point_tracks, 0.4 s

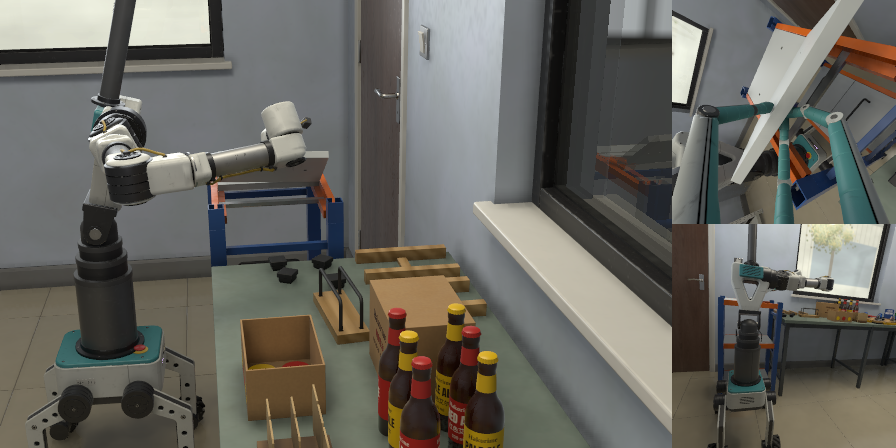R -161 -160 2298, -13 24 96, 6 97 -23, 7, tips 0 -22 196, 3 2 198, -3 2 198. Base. Camera 1620, -1 -94 -34
0: (275.3, 145.1, 2.182)
1: (271.7, 155.2, 2.301)
2: (272.2, 165.3, 2.294)
3: (0.000, -0.022, 0.196)
4: (0.003, 0.002, 0.198)
5: (-0.003, 0.002, 0.198)
base: (0.000, 0.000, 0.000)

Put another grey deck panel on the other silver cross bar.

0: (277.0, 148.3, 2.185)
1: (272.7, 146.7, 2.310)
2: (274.3, 179.2, 2.291)
3: (0.000, 0.015, 0.181)
4: (-0.045, -0.026, 0.163)
5: (0.044, -0.026, 0.163)
